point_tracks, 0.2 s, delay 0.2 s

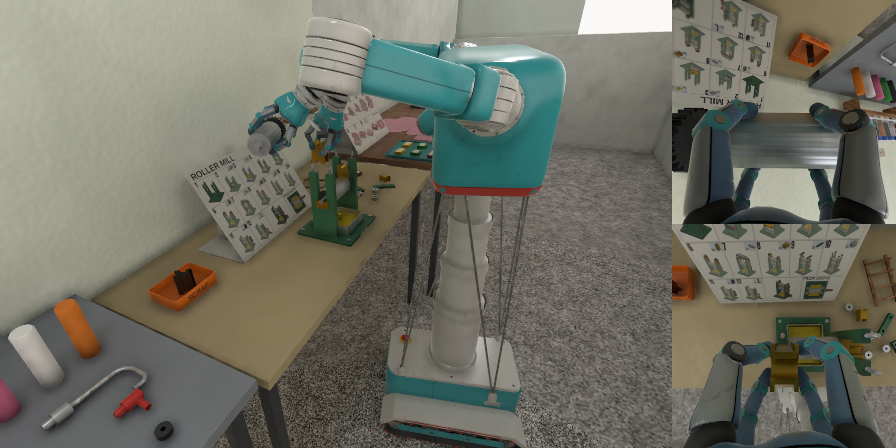R -46 -219 1039, -31 71 64, 92 5 40, 31, tips 0 -22 123, 24 0 123, 0 23 123, -23 0 122. L -168 -209 874, -72 59 37, 44 80 -41, 73, tips 0 44 123, 45 0 123, 0 -42 123, -43 0 123. Base. Camera 619, -6 -87 -49
0: (331.9, 108.4, 0.963)
1: (310.6, 145.2, 1.029)
2: (327.4, 147.6, 1.049)
3: (0.000, -0.022, 0.123)
4: (0.024, 0.000, 0.123)
5: (0.000, 0.023, 0.123)
6: (-0.023, 0.000, 0.122)
10: (299.0, 100.6, 0.829)
11: (272.2, 150.0, 0.855)
12: (258.1, 122.9, 0.893)
13: (0.000, 0.044, 0.123)
14: (0.045, 0.000, 0.123)
15: (0.000, -0.042, 0.123)
16: (-0.043, 0.000, 0.123)
base: (0.000, 0.000, 0.000)

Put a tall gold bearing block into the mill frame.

0: (332.8, 109.6, 0.963)
1: (313.8, 146.7, 1.032)
2: (325.8, 148.4, 1.047)
3: (0.001, -0.002, 0.113)
4: (-0.006, 0.000, 0.105)
5: (0.005, -0.006, 0.107)
6: (0.004, 0.001, 0.107)
10: (300.3, 98.9, 0.826)
11: (272.1, 146.2, 0.855)
12: (260.1, 123.2, 0.887)
13: (0.001, 0.023, 0.118)
14: (0.009, 0.001, 0.111)
15: (0.010, -0.009, 0.112)
16: (-0.018, 0.001, 0.117)
